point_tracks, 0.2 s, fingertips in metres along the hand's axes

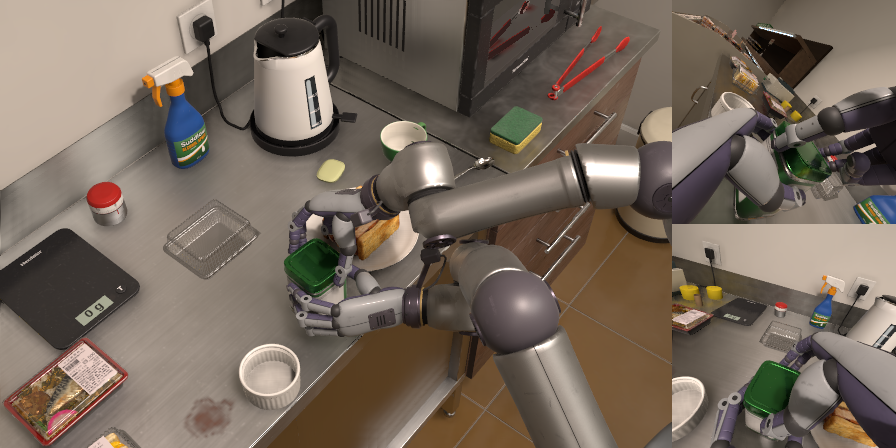R -28 56 1215, -24 82 52, -70 -51 49, 75, tips 17 4 137, 27 96 138, 5 96 138, -11 28 71. L -31 87 1239, -67 -40 63, 73 -53 44, 67, tips 17 -10 137, 26 -93 138, 5 -93 138, -16 -94 134. Camera 1045, -3 -67 -74
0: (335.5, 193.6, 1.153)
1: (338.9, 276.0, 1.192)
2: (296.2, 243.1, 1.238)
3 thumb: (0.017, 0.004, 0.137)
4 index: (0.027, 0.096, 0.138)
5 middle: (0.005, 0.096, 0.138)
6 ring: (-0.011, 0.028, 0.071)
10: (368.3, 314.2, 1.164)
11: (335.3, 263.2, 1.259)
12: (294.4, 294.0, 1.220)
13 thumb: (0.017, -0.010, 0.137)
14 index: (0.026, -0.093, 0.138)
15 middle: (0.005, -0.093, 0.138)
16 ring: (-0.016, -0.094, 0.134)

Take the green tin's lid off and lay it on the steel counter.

0: (335.8, 191.3, 1.151)
1: (335.6, 271.3, 1.193)
2: (299.6, 243.4, 1.232)
3 thumb: (0.020, 0.052, 0.128)
4 index: (0.025, 0.071, 0.135)
5 middle: (0.005, 0.072, 0.132)
10: (368.6, 314.1, 1.164)
11: (332.1, 265.7, 1.255)
12: (298.1, 291.5, 1.223)
13 thumb: (0.020, -0.057, 0.125)
14 index: (0.024, -0.068, 0.134)
15 middle: (0.005, -0.077, 0.135)
16 ring: (-0.016, -0.087, 0.133)
